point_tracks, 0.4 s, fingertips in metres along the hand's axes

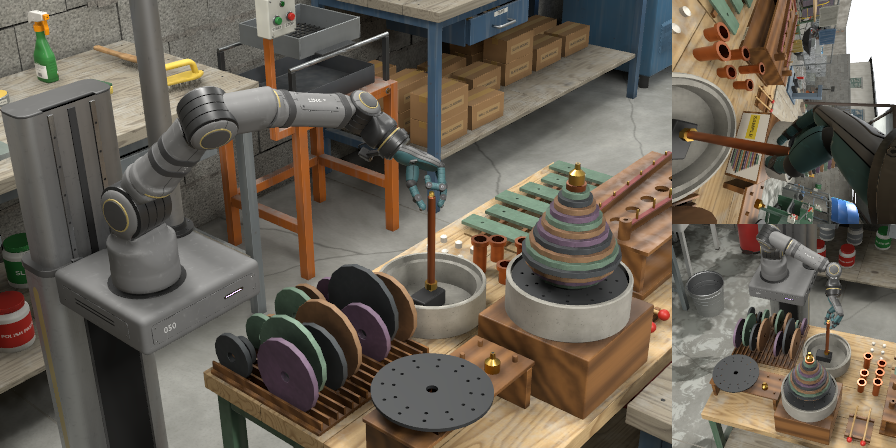R 178 -39 1887, 17 97 -16, 98 -15 10, 13, tips 13 20 104, 13 54 105, 6 37 54. Base. Camera 1089, -4 -88 -47
0: (419.6, 139.5, 1.906)
1: (422.9, 203.3, 1.885)
2: (440.1, 200.6, 1.888)
3 thumb: (0.013, 0.020, 0.104)
4 index: (0.013, 0.054, 0.105)
5 middle: (0.006, 0.037, 0.054)
base: (0.000, 0.000, 0.000)

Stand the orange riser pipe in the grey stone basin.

0: (427.6, 136.3, 1.847)
1: (422.1, 201.1, 1.881)
2: (439.8, 199.1, 1.884)
3 thumb: (0.013, 0.021, 0.104)
4 index: (0.013, 0.058, 0.105)
5 middle: (0.006, 0.036, 0.060)
